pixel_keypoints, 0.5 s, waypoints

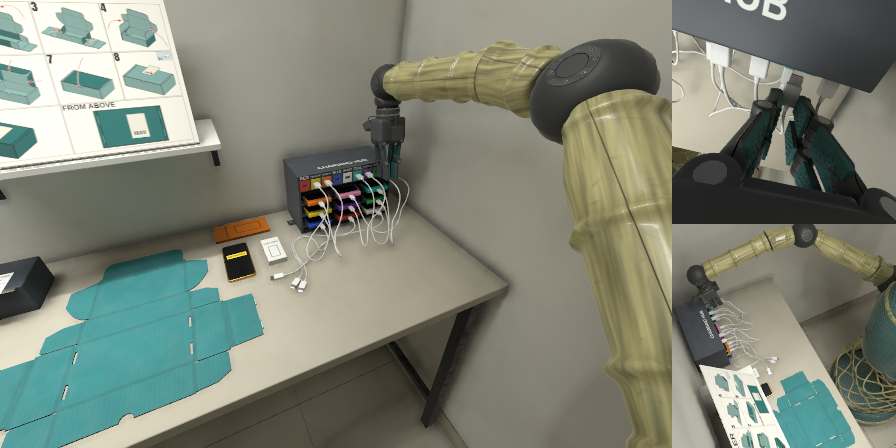R 148 -149 849, 7 91 42, 91 -23 35, 15. Base. Camera 532, 0 -83 -56

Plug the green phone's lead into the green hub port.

R547355508545421510550418503 B500500500
